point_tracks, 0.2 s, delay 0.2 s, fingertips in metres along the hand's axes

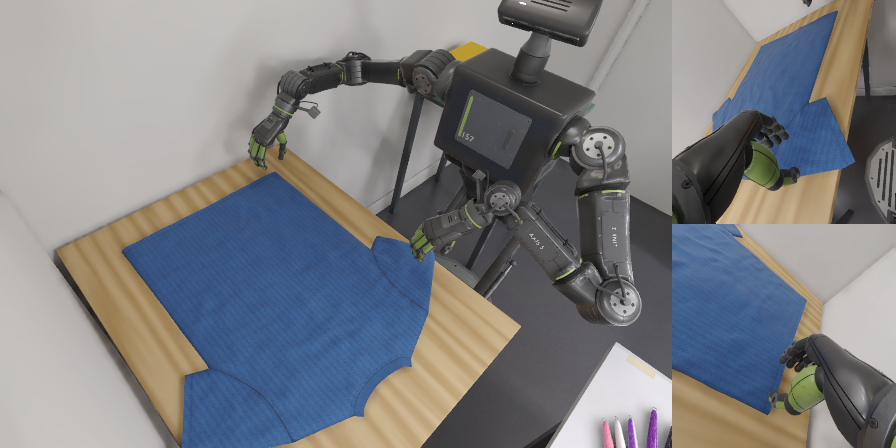R -186 -185 1209, -5 68 73, -73 47 -49, 46, tips 15 16 124, 21 77 125, 4 78 125, -12 78 122, -27 80 109. L 234 62 1018, -6 68 73, 100 4 4, 47, tips 15 -16 124, 21 -78 126, 4 -78 125, -12 -78 122, -27 -80 109. Base. Camera 875, 6 -67 -74
0: (268.4, 124.3, 1.121)
1: (280.3, 154.9, 1.225)
2: (261.8, 164.1, 1.193)
3 thumb: (0.015, 0.016, 0.124)
4 index: (0.021, 0.077, 0.125)
5 middle: (0.004, 0.078, 0.125)
6 ring: (-0.012, 0.078, 0.122)
7 little: (-0.027, 0.080, 0.109)
10: (442.4, 214.1, 0.931)
11: (443.9, 248.9, 1.020)
12: (417.0, 247.8, 1.017)
13 thumb: (0.015, -0.016, 0.124)
14 index: (0.021, -0.078, 0.126)
15 middle: (0.004, -0.078, 0.125)
16 ring: (-0.012, -0.078, 0.122)
17 little: (-0.027, -0.080, 0.109)
base: (0.000, 0.000, 0.000)

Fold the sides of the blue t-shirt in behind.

0: (267.7, 134.4, 1.170)
1: (279.3, 163.0, 1.274)
2: (261.5, 172.0, 1.242)
7 little: (-0.028, 0.081, 0.109)
10: (433.5, 219.7, 0.979)
11: (435.8, 253.2, 1.066)
12: (409.7, 250.4, 1.067)
17 little: (-0.028, -0.081, 0.109)
